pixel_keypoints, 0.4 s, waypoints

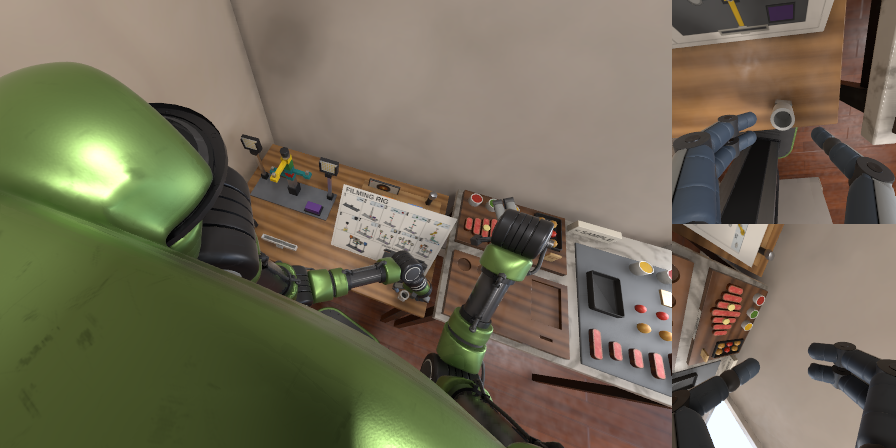R 444 -18 649, 38 -44 82, -37 -88 -30, 46, tips 0 -32 129, 12 31 131, -12 31 131. L 268 255 913, 1 43 90, 85 47 -23, 60, tips 0 39 146, 12 -38 146, -12 -38 147. Base. Camera 1029, 0 -43 -90

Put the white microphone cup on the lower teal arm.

R675521500668503498664474502t500499500i500500500m500499500 L577594544575610541560597536t500492500i500508500m500508500 B500500500
